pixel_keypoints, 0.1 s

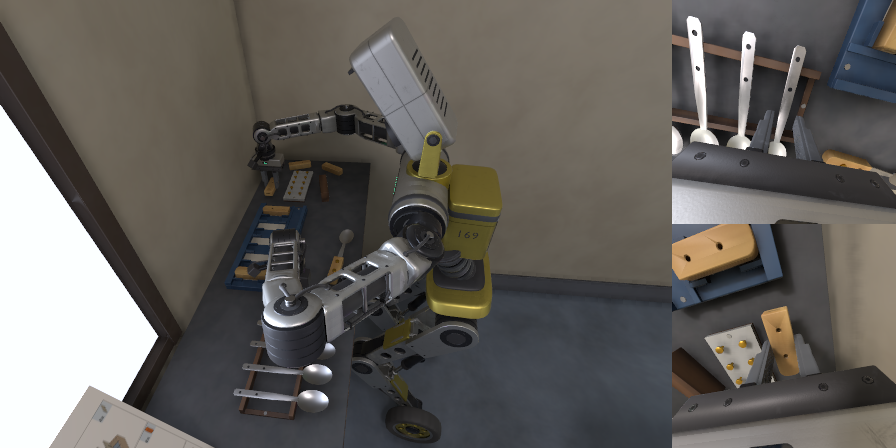R -239 -148 1297, 3 75 66, -99 -9 14, 29. L -105 199 905, 3 75 66, 13 -66 74, 28. Base. Camera 792, -3 -75 -66

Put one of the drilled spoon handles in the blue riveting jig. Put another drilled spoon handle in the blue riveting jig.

R429396471436439476431440470 L454567500 B500500500
